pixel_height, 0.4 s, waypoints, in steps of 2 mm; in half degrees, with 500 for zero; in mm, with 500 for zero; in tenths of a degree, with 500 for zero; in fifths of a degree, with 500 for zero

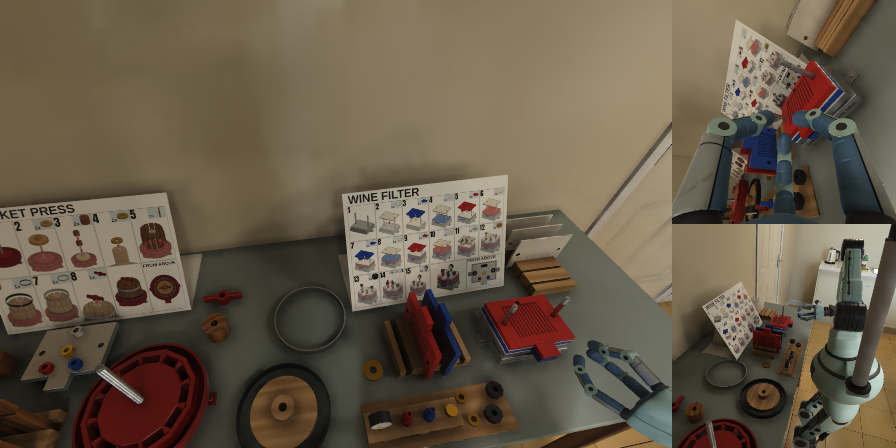R 477 581 252, -34 20 92, -3 98 -22, 24, tips 0 -21 147, 17 10 146, -17 11 146. Base. Head -9 44. Camera 1561, 0 69 72, 100 0 0

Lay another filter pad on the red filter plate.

R600313510455471501501t500500500i500500500m499500500
